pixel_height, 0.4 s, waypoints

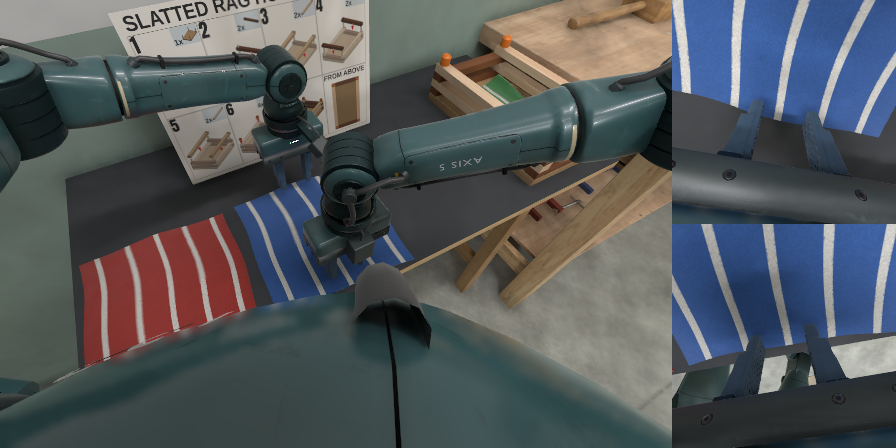R 15 465 255, 0 100 0, 88 0 48, 40. L -80 465 441, 0 100 0, -88 0 -48, 40. Base. Head 7 54. Camera 503, 0 81 58, 100 0 0

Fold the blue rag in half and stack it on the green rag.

R344268017500500500500 L295184015500500500500 B500500500 E500500
